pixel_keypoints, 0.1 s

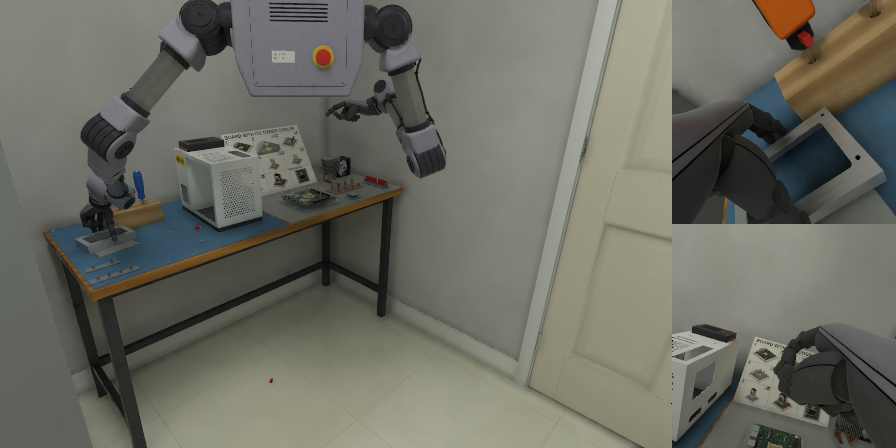R 10 -353 1482, -61 70 37, -53 -71 47, 0, tips 33 78 95, 26 110 121, 5 40 64, -11 38 58, -27 36 55. L -769 32 1383, 0 92 38, 79 24 -56, 96, tips 15 12 123, 26 -106 124, 5 -106 125, -11 -40 66, -27 -38 59. Base. Camera 1353, 1 -92 -38

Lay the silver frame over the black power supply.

Rt500500500i500500500m500500500r500500500l500499501 L264466503280523503263510503t500500500i500500500m500500500r500500500l500500499 B500500500
